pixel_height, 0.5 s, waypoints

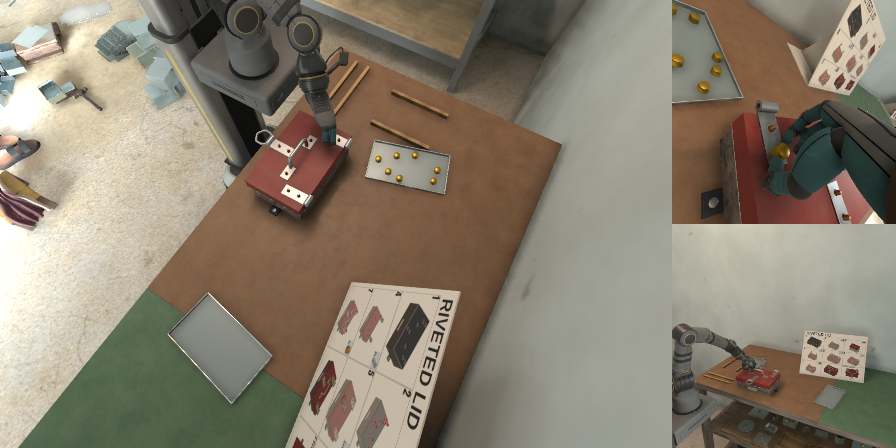R -25 625 455, 1 100 -2, 24 -2 -97, 11, tips 14 23 91, 15 56 92, 6 37 61. Base. Camera 702, -1 94 35, 100 1 0

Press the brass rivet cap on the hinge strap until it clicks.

R328137090500500500499t500501500i499500499m500500501
